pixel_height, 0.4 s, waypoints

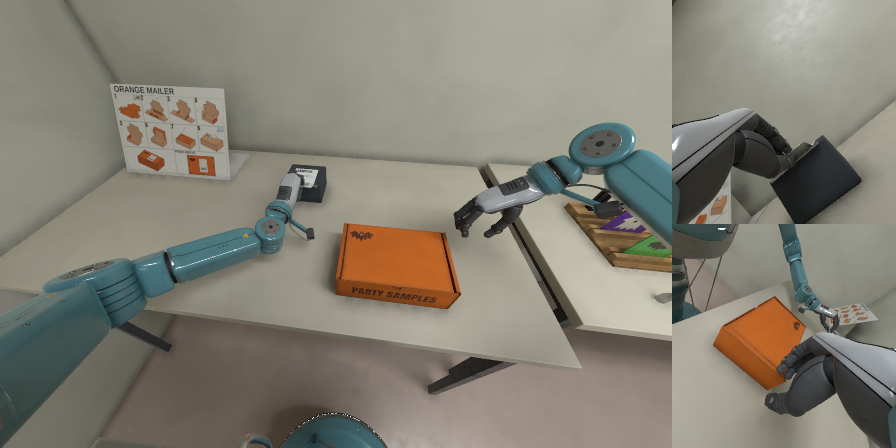R 313 375 327, 0 100 0, -99 0 14, 34, tips 15 22 124, 21 71 126, 4 72 125. L -108 416 545, 11 57 82, -7 82 -56, 0, tips 15 -44 123, 20 -55 125, 3 -55 125. Base. Head 5 47. Camera 501, 0 73 68, 100 0 0

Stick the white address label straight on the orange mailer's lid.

R476231127500500500501t500500501i500500500m500500499 L297173129499500500500t503480491i500515493m501510495 B500500500
